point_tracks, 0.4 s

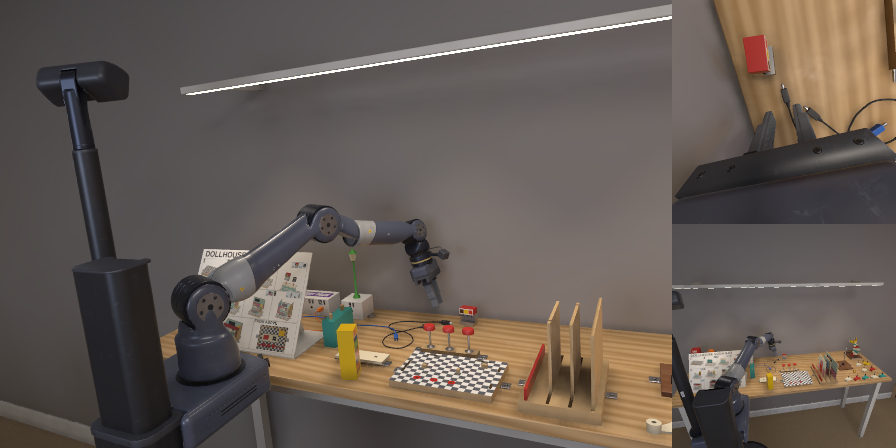R 303 233 1628, 34 94 3, -45 19 -87, 28. Base. Camera 618, -10 -98 -18
0: (422.4, 263.1, 1.625)
1: (438.0, 298.0, 1.649)
2: (433.4, 303.0, 1.608)
base: (0.000, 0.000, 0.000)

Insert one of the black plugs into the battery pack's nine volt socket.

0: (426.5, 274.7, 1.622)
1: (442.6, 309.3, 1.646)
2: (437.7, 314.7, 1.605)
base: (0.000, 0.000, -0.001)
